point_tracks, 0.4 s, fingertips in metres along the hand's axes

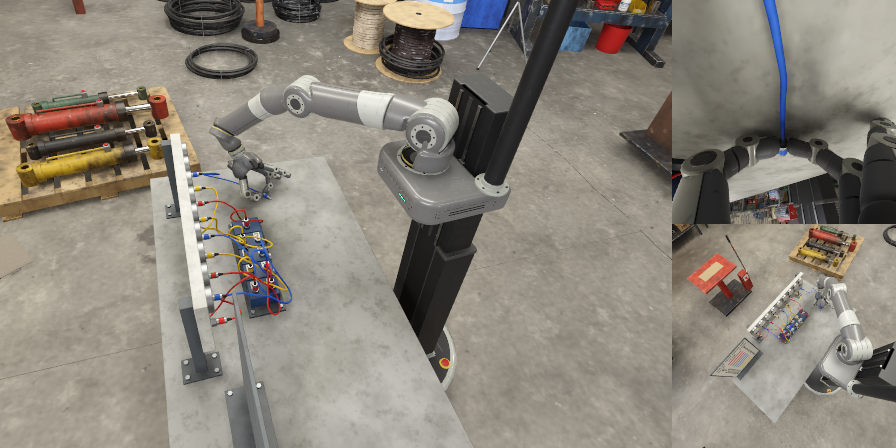R -271 -111 1734, 43 78 45, 58 -63 52, 8, tips 0 -18 158, 30 115 165, 0 14 160, -30 117 163. Base. Camera 1989, 8 -72 -69
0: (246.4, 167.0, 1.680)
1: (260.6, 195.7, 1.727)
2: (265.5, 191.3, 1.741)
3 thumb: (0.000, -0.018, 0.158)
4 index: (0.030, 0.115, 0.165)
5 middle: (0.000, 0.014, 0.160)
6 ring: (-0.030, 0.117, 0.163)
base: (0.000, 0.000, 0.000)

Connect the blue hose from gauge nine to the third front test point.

0: (245.8, 158.8, 1.655)
1: (261.0, 187.5, 1.704)
2: (264.5, 184.4, 1.715)
3 thumb: (0.000, -0.008, 0.153)
4 index: (0.030, 0.104, 0.173)
5 middle: (0.000, -0.002, 0.152)
6 ring: (-0.030, 0.104, 0.172)
